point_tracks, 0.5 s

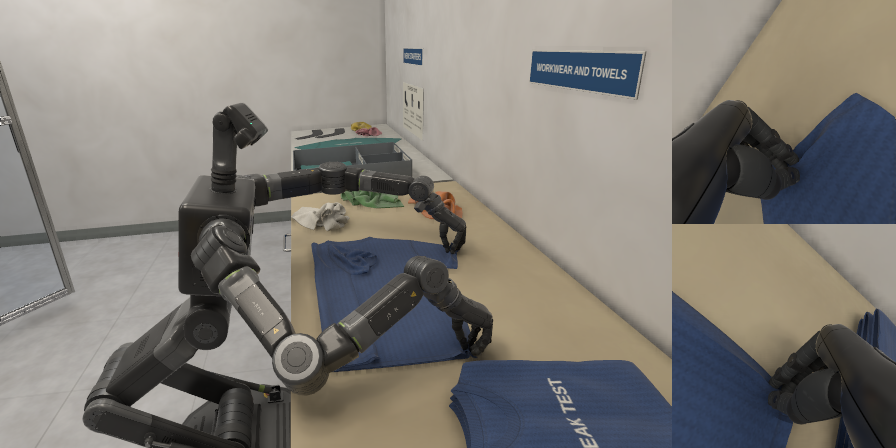R 300 267 1002, 7 92 38, 99 -9 4, 0, tips 15 36 125, 22 50 126, 4 50 126, -13 47 122, -28 49 110. L 375 82 1447, 7 93 37, -92 -9 39, 0, tips 14 -35 125, 21 -50 126, 4 -49 126, -13 -47 122, -27 -49 109. Base. Camera 1458, -6 -93 -37
0: (471.2, 296.1, 0.956)
1: (464.5, 342.8, 1.001)
2: (473.3, 341.9, 1.002)
3: (0.015, 0.036, 0.125)
4: (0.022, 0.050, 0.126)
5: (0.004, 0.050, 0.126)
6: (-0.013, 0.047, 0.122)
7: (-0.028, 0.049, 0.110)
10: (452.2, 213.6, 1.403)
11: (447.9, 248.0, 1.451)
12: (454.2, 248.7, 1.443)
13: (0.014, -0.035, 0.125)
14: (0.021, -0.050, 0.126)
15: (0.004, -0.049, 0.126)
16: (-0.013, -0.047, 0.122)
17: (-0.027, -0.049, 0.109)
base: (0.000, 0.000, 0.000)

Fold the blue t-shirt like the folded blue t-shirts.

0: (471.0, 298.2, 0.958)
1: (463.9, 344.7, 1.003)
2: (473.0, 343.8, 1.004)
3: (0.020, 0.074, 0.106)
4: (0.019, 0.028, 0.115)
5: (0.005, 0.039, 0.120)
6: (-0.012, 0.048, 0.122)
7: (-0.028, 0.049, 0.109)
10: (451.9, 214.9, 1.405)
11: (447.4, 249.1, 1.454)
12: (453.7, 249.8, 1.446)
13: (0.020, -0.077, 0.106)
14: (0.019, -0.029, 0.116)
15: (0.005, -0.042, 0.120)
